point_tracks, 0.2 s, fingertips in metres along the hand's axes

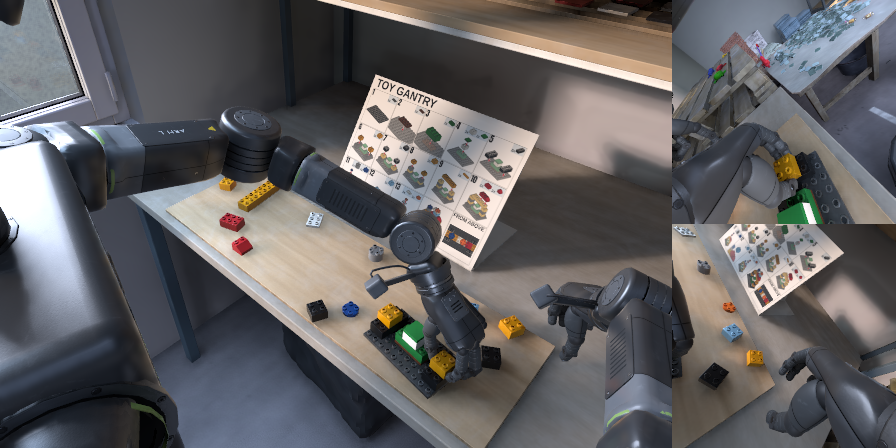R 361 178 755, 0 77 64, 19 -62 76, 53, tips 15 13 125, 24 81 126, 6 81 125, -10 40 67, -21 39 60. L 176 227 767, 0 78 62, -65 -48 60, 26, tips 15 -25 124, 23 -65 125, 6 -66 124, -10 -43 56, -22 -41 51. Base. Camera 705, 0 -78 -63
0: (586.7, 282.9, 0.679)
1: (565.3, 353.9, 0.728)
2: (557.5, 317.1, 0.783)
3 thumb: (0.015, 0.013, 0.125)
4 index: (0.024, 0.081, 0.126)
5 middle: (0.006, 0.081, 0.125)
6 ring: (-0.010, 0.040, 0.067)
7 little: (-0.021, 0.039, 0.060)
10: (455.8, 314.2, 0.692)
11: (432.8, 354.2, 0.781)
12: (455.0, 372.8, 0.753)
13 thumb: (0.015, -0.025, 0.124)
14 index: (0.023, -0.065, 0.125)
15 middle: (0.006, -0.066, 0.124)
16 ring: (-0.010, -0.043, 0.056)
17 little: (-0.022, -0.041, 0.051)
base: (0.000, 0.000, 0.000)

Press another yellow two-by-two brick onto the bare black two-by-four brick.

0: (586.8, 282.8, 0.679)
1: (565.5, 354.0, 0.728)
2: (557.6, 317.1, 0.783)
4 index: (0.023, 0.081, 0.125)
10: (455.5, 314.9, 0.693)
11: (431.7, 354.3, 0.782)
12: (454.8, 373.8, 0.753)
13 thumb: (0.015, -0.024, 0.124)
14 index: (0.023, -0.066, 0.125)
15 middle: (0.006, -0.067, 0.124)
16 ring: (-0.010, -0.043, 0.055)
17 little: (-0.021, -0.041, 0.051)
